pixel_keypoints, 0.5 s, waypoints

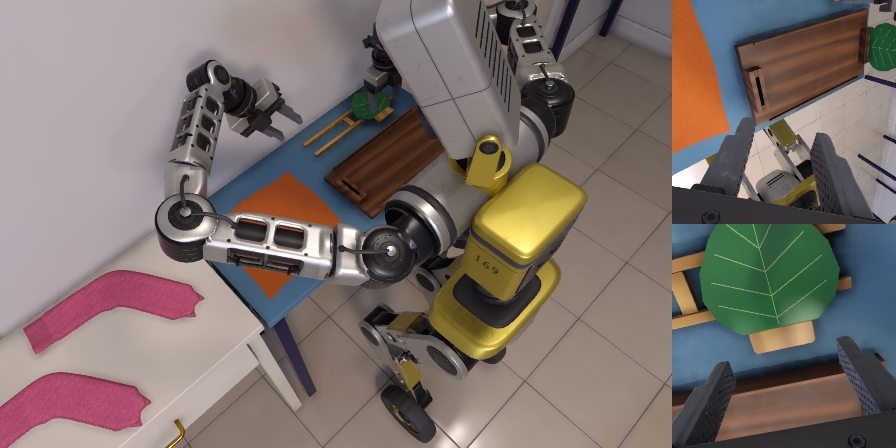R 133 -338 1327, 7 54 84, 73 -60 32, 79. L -102 -204 1022, 58 22 78, 74 -55 -40, 44. Base. Camera 1796, -8 -54 -84

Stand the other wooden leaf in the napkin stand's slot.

R548285536536348535558322532 L409318500 B500500500
